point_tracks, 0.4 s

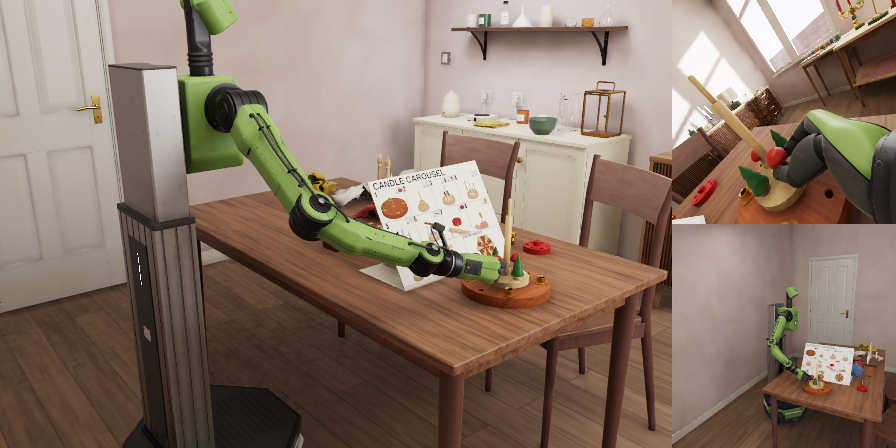R 400 106 1628, 52 12 84, 83 15 -54, 3, tips 16 33 124, 16 58 126, 7 44 64, -10 42 57. Base. Camera 672, -2 -95 -30
0: (478.6, 261.9, 1.527)
1: (490.4, 264.4, 1.634)
2: (499.1, 266.1, 1.622)
3: (0.016, 0.033, 0.124)
4: (0.016, 0.058, 0.126)
5: (0.007, 0.044, 0.064)
6: (-0.010, 0.042, 0.057)
base: (0.000, 0.000, 0.000)

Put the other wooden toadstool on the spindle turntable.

0: (478.0, 265.8, 1.530)
1: (490.8, 268.2, 1.636)
2: (498.4, 269.7, 1.625)
3: (0.017, 0.041, 0.122)
4: (0.017, 0.050, 0.123)
